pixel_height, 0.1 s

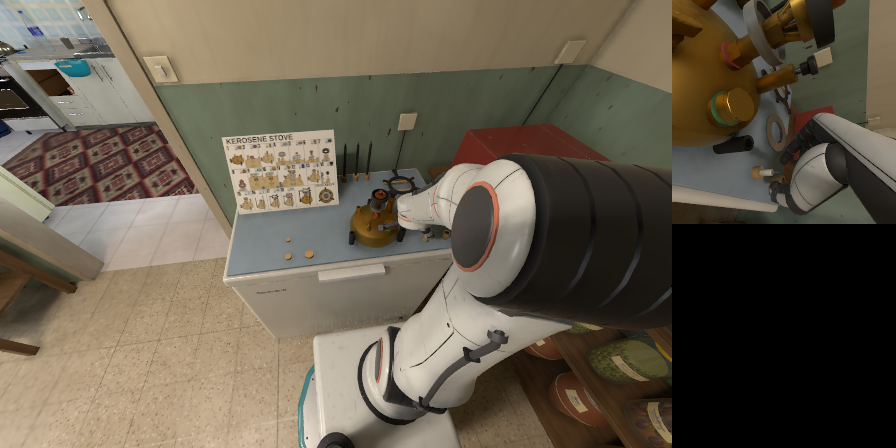R 339 627 507, 53 85 -5, 17 -5 98, 18, tips 21 38 176, 21 95 178, 9 61 105, -14 57 94, -30 55 84. Base. Head -8 50. Camera 708, 0 77 64, 100 0 0

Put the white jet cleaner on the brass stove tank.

R428230063501500500494t500503500i500494500m500500500r500500499l500500500 B500500500
